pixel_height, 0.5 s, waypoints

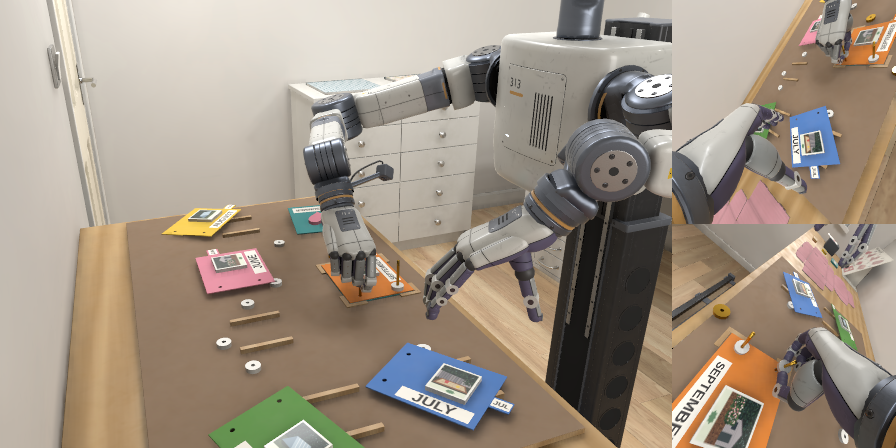R 30 489 888, 0 100 0, 34 0 -94, 7, tips 18 32 106, 18 63 107, 6 44 65, -10 42 58, -22 41 52. L 173 371 623, 0 100 0, 97 0 -24, 96, tips 15 12 123, 21 -106 124, 4 -106 125, -13 -107 122, -28 -104 102. Base. Camera 518, -1 39 92, 100 2 0

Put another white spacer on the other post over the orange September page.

R357297009500500500496t501503499i500497499m500500500r500500500l500500500 B500500500
